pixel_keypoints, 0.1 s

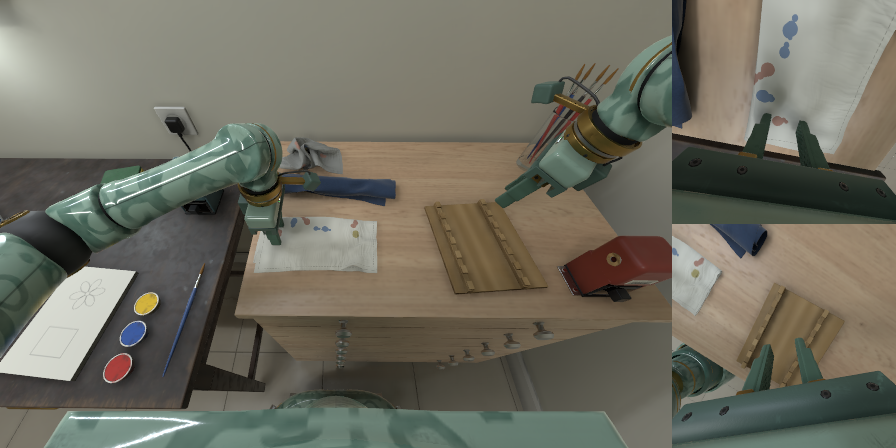R 297 -52 426, -19 41 89, 71 -57 42, 30. L -125 16 530, 0 57 82, -1 82 -57, 34. Base. Head 0 55. Camera 1281, 0 -57 -82

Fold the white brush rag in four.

R747380500 L428455509 B500500500
